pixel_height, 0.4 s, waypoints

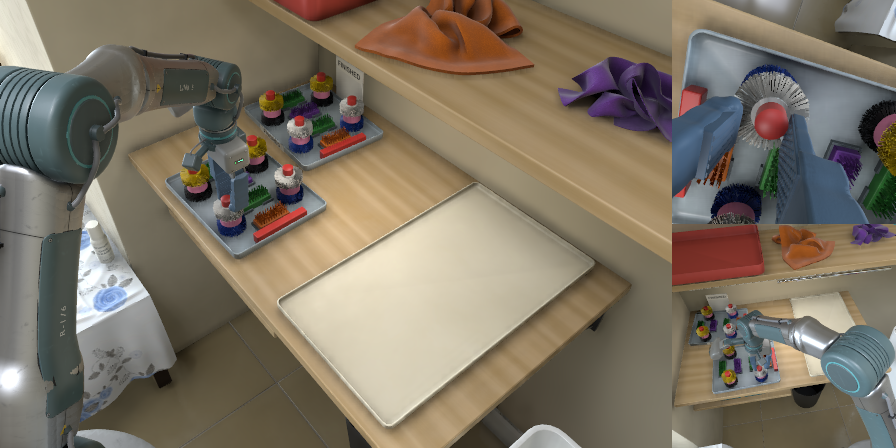R -216 729 820, -5 100 5, -64 -8 77, 30. Base. Camera 816, -1 70 71, 100 1 0

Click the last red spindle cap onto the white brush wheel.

R226192087500500500505 B500500500
